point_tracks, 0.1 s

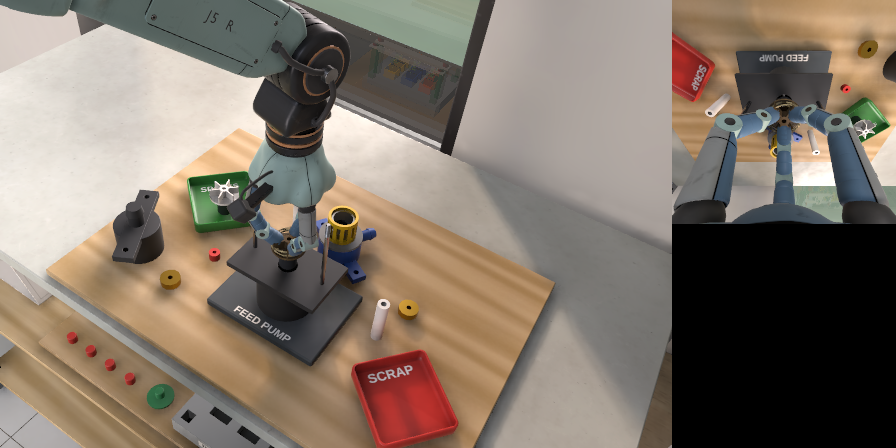R -57 16 748, -9 70 71, -46 -66 59, 13, tips 0 -15 146, 13 7 145, -12 7 145. Camera 689, 9 -70 -71
0: (292.0, 160.8, 0.662)
1: (294.2, 245.5, 0.738)
2: (282.9, 227.2, 0.758)
3: (0.000, -0.015, 0.146)
4: (0.013, 0.007, 0.145)
5: (-0.012, 0.007, 0.145)

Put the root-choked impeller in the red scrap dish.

0: (294.2, 119.2, 0.622)
1: (293.8, 209.7, 0.702)
2: (286.6, 198.5, 0.714)
3: (0.000, -0.009, 0.143)
4: (0.006, 0.003, 0.142)
5: (-0.004, 0.002, 0.141)
